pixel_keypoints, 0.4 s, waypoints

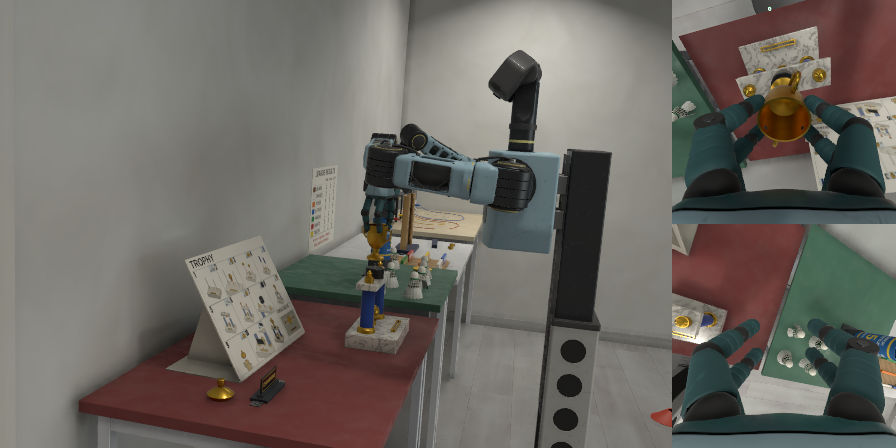R 140 -74 2146, -42 84 33, -7 -39 92, 48, tips 19 -32 131, 19 32 131, -19 33 131, -19 -33 131. L 115 6 1900, -6 99 14, -46 9 -88, 39, tips 18 28 131, 19 -27 131, -19 -28 131, -19 28 131. Base. Camera 587, 6 -99 -14

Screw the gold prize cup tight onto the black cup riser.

R561413500545470498542456502t500500500i500500500m500500500r500500500 L544442500537508504544506497t500491498i500516496m500516496r500482495 B500500500
